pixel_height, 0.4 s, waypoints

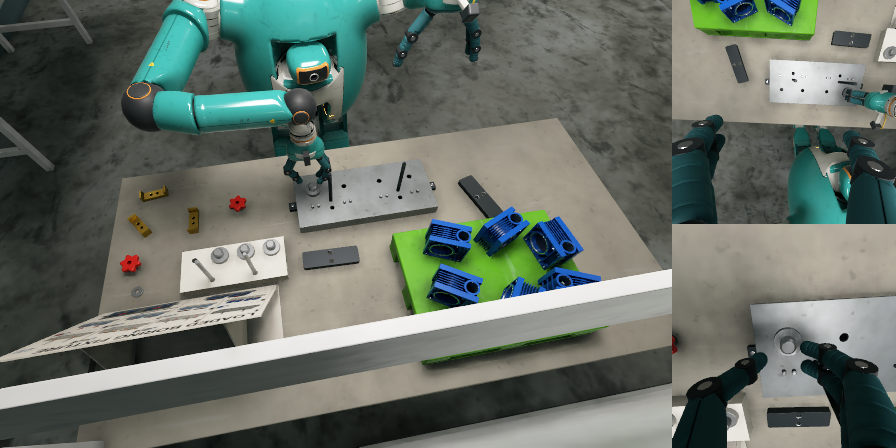R -81 728 564, 1 100 -1, 99 -1 17, 36, tips 0 -27 146, 12 26 147, -12 26 147. L 188 417 619, 0 100 0, -99 0 -17, 126, tips 0 75 145, 12 -74 147, -12 -74 147. Base. Camera 822, -1 87 50, 100 1 0

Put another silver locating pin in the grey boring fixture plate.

R282166155501500501501t500500500i500500500m500501500 L435053406500500500500 B500500500
